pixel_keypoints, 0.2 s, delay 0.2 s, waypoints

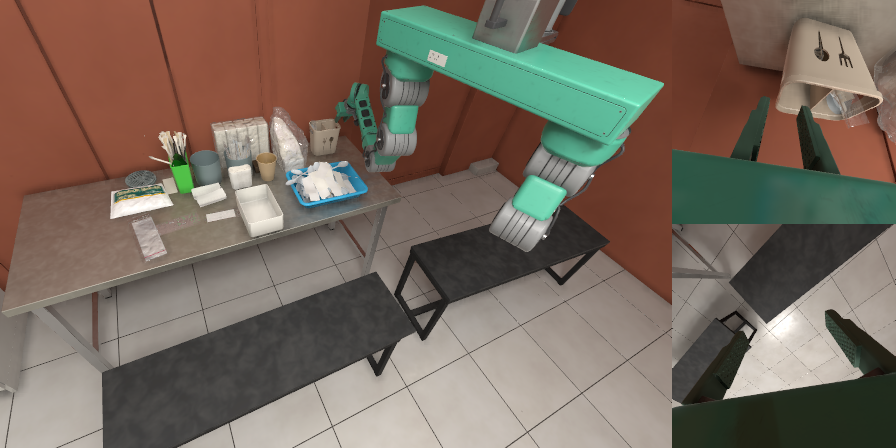R 770 -198 1191, -8 62 78, 100 8 5, 104. L 20 -518 1639, -34 19 92, -91 17 -37, 36. Base. Camera 988, 9 -70 -71

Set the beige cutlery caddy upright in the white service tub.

R730378500 L510333524496351522506350522 B500500500
